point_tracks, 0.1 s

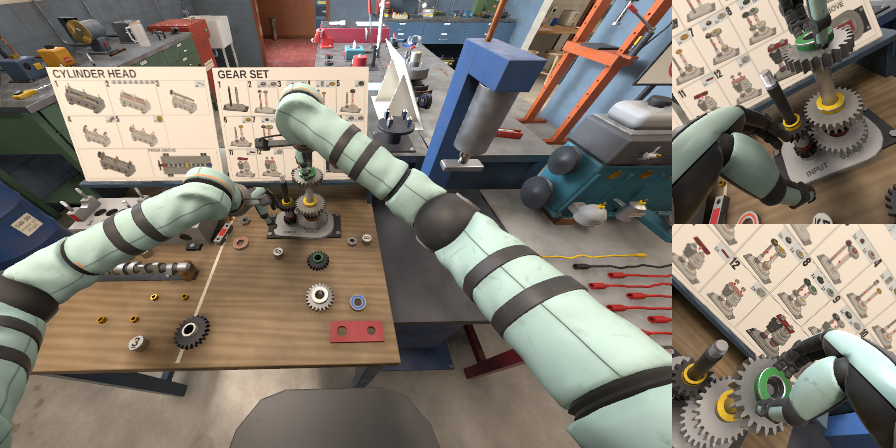R -73 -135 563, -1 66 75, -2 -75 66, 33, tips 14 16 105, 20 61 105, 6 62 105. L -155 -22 564, 34 58 74, 13 75 -65, 53, tips 12 -8 105, 20 -72 106, 5 -74 106. Base. Head -1 41. Camera 548, 0 -66 -75
0: (300.7, 121.5, 0.473)
1: (305.2, 175.7, 0.546)
2: (306.6, 163.2, 0.581)
3: (0.014, 0.016, 0.105)
4: (0.020, 0.061, 0.105)
5: (0.006, 0.062, 0.105)
10: (242.7, 179.5, 0.475)
11: (272.5, 225.0, 0.540)
12: (274.0, 204.1, 0.587)
13: (0.012, -0.008, 0.105)
14: (0.020, -0.072, 0.106)
15: (0.005, -0.074, 0.106)
base: (0.000, 0.000, 0.000)
head: (-0.022, 0.720)

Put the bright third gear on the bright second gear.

0: (301.0, 125.7, 0.479)
1: (305.6, 176.9, 0.557)
2: (306.6, 167.8, 0.582)
3: (0.017, 0.052, 0.091)
4: (0.018, 0.043, 0.100)
5: (0.005, 0.043, 0.098)
10: (267.8, 194.6, 0.473)
11: (287.6, 239.6, 0.541)
12: (289.0, 219.7, 0.584)
13: (0.012, -0.013, 0.105)
14: (0.020, -0.071, 0.106)
15: (0.005, -0.073, 0.106)
